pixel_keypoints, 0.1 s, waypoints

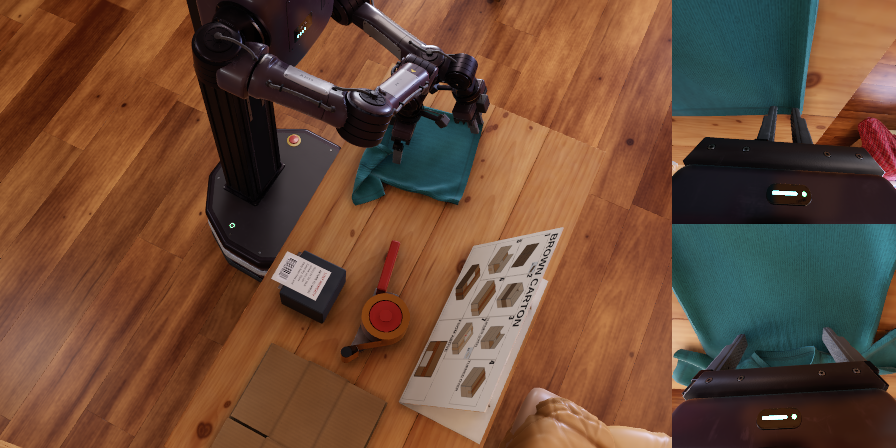R 174 -214 1870, 0 42 91, -32 86 -40, 110. L 361 -255 1881, 33 49 81, 41 -84 35, 20. Base. Camera 1624, 0 -42 -91

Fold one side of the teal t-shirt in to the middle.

R570335501573344501559405501 L635313500643347502637365502 B500500500
